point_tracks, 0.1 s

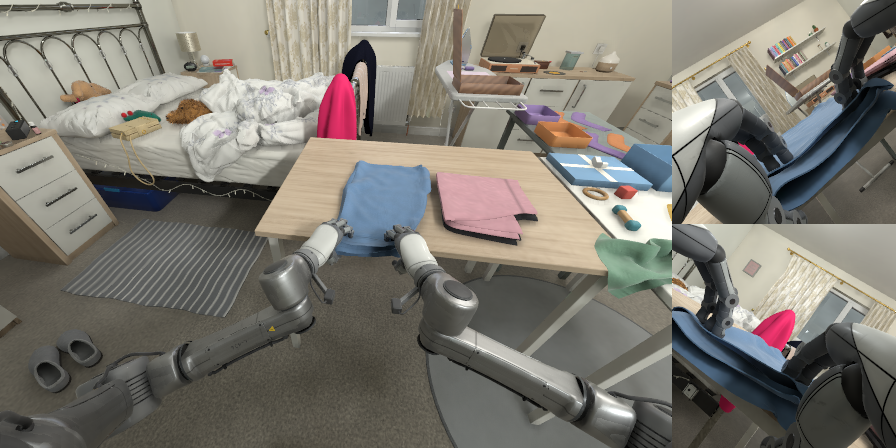R 148 72 686, -12 15 98, -14 -98 13, 48, tips 14 20 134, 24 86 136, 6 84 136, -12 81 132. L 17 59 702, 32 20 93, -37 93 -7, 46, tips 14 -23 134, 25 -85 135, 6 -85 136, -11 -81 132. Base. Camera 1254, 0 -76 -65
0: (410.5, 248.2, 0.568)
1: (394.1, 263.9, 0.681)
2: (389.6, 237.8, 0.690)
3: (0.014, 0.020, 0.134)
4: (0.024, 0.086, 0.136)
5: (0.006, 0.084, 0.136)
6: (-0.012, 0.081, 0.132)
10: (325.4, 238.5, 0.591)
11: (336.9, 256.5, 0.700)
12: (345.9, 233.4, 0.704)
13: (0.014, -0.023, 0.134)
14: (0.025, -0.085, 0.135)
15: (0.006, -0.085, 0.136)
16: (-0.011, -0.081, 0.132)
base: (0.000, 0.000, 0.000)

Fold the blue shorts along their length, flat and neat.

0: (410.2, 249.4, 0.567)
1: (393.5, 262.6, 0.682)
2: (389.6, 238.8, 0.689)
3: (0.014, 0.023, 0.134)
4: (0.025, 0.085, 0.136)
5: (0.006, 0.079, 0.136)
6: (-0.012, 0.075, 0.132)
10: (325.2, 239.7, 0.590)
11: (337.6, 255.4, 0.700)
12: (345.5, 234.9, 0.703)
13: (0.015, -0.026, 0.134)
14: (0.025, -0.080, 0.135)
15: (0.006, -0.080, 0.136)
16: (-0.011, -0.075, 0.132)
